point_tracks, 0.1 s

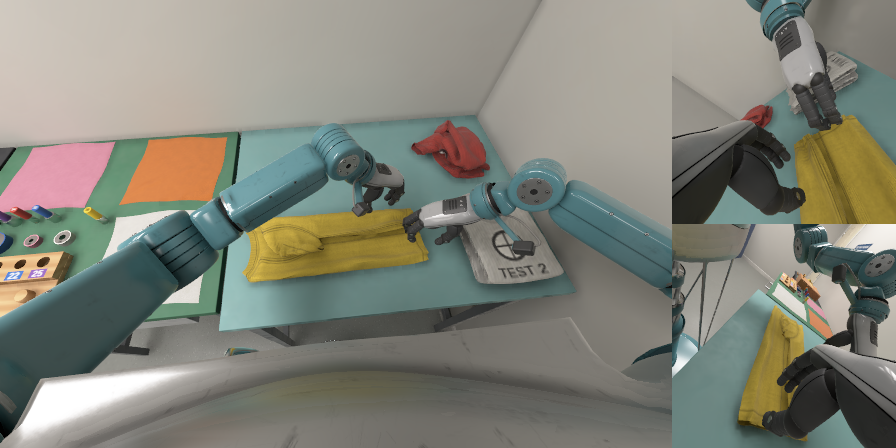R 197 31 557, 0 50 87, -98 -18 10, 40, tips 15 20 124, 21 74 125, 4 74 125. L 102 -46 590, 0 50 87, -89 40 -23, 40, tips 15 -19 124, 21 -75 125, 4 -74 125. Base. Head -6 60. Camera 578, 0 -50 -87
0: (446.2, 206.8, 0.453)
1: (439.2, 239.8, 0.554)
2: (411.5, 234.6, 0.560)
3: (0.015, 0.020, 0.124)
4: (0.021, 0.074, 0.125)
5: (0.004, 0.074, 0.125)
10: (388.5, 167.3, 0.486)
11: (367.9, 208.1, 0.583)
12: (390.0, 198.2, 0.597)
13: (0.015, -0.019, 0.124)
14: (0.021, -0.075, 0.125)
15: (0.004, -0.074, 0.125)
base: (0.000, 0.000, 0.000)
head: (-0.105, 1.049)

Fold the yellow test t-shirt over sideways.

0: (442.2, 211.2, 0.457)
1: (436.0, 241.6, 0.560)
2: (408.5, 239.4, 0.563)
3: (0.015, 0.019, 0.124)
5: (0.004, 0.075, 0.125)
10: (404.9, 168.1, 0.499)
11: (381.4, 206.6, 0.598)
12: (404.2, 199.3, 0.609)
